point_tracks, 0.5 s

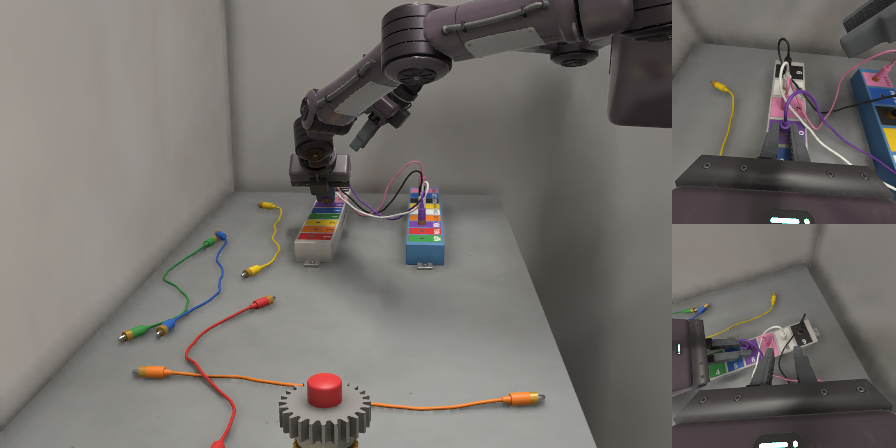R 48 -166 1591, -56 70 44, 36 -27 89, 27. L -20 -57 1547, 9 46 89, 99 2 -11, 13. Base. Camera 437, -1 -96 -28
0: (393.5, 96.2, 1.538)
1: (354.6, 143.7, 1.570)
2: (362.4, 139.7, 1.612)
10: (318.0, 162.6, 1.441)
11: (333.0, 194.4, 1.546)
12: (316.5, 194.2, 1.549)
base: (0.000, 0.000, 0.000)

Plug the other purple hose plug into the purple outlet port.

0: (393.4, 96.2, 1.538)
1: (354.6, 143.6, 1.570)
2: (362.4, 139.6, 1.612)
10: (319.1, 168.2, 1.444)
11: (330.2, 200.8, 1.548)
12: (320.2, 200.6, 1.550)
